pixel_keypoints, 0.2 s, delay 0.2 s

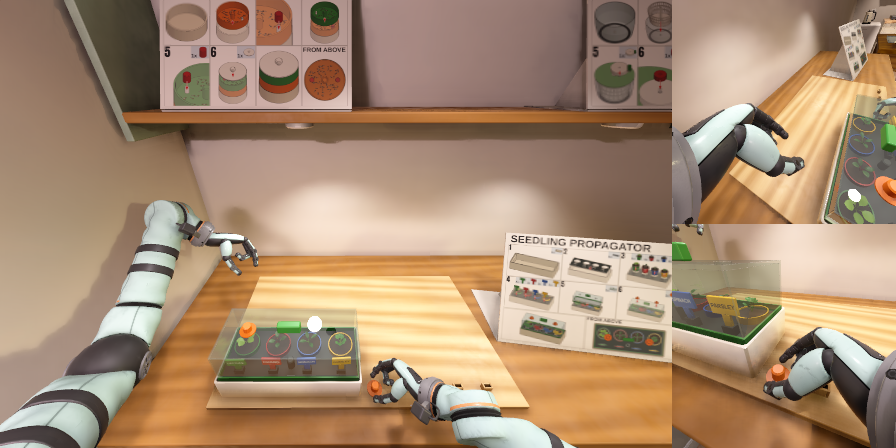R 89 359 498, -71 61 36, 0 -50 86, 21, tips 13 16 105, 13 62 105, 5 36 62. L -227 109 570, 44 90 2, -62 33 -71, 20, tips 13 -17 104, 12 -63 106, 5 -36 62. Base. Camera 596, 0 -86 -51

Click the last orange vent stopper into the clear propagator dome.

R584708501540752507538726495t500506500i500495500m500500500 L389499502402569496418556506t501500500i500500500m500500500
